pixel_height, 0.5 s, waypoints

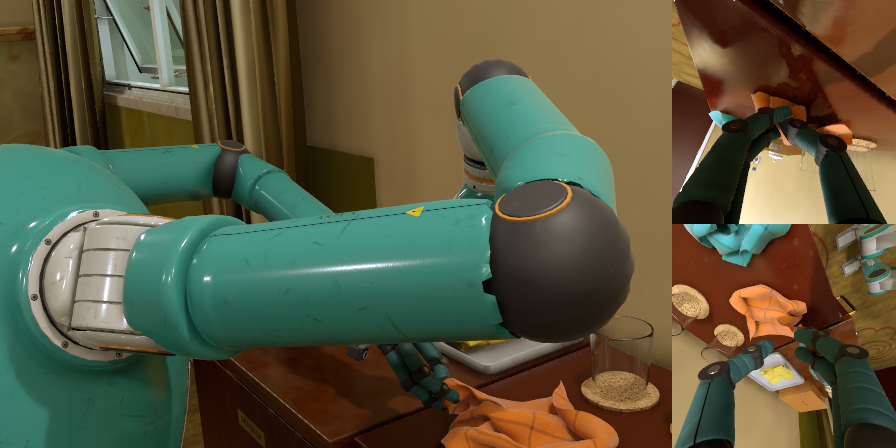R 151 308 784, 4 96 27, -100 5 -4, 22, tips 0 -20 145, 12 19 146, -12 19 147. L 106 476 891, 51 71 -48, 53 17 83, 0, tips 0 1 145, 12 0 145, -12 -4 146. Base. Camera 520, -2 26 97, 100 7 0

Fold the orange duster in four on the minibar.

R493299212500500500499t500500500i500500500m500500500 L437369078507510499500t500471479i500519488m500524486 B500500500
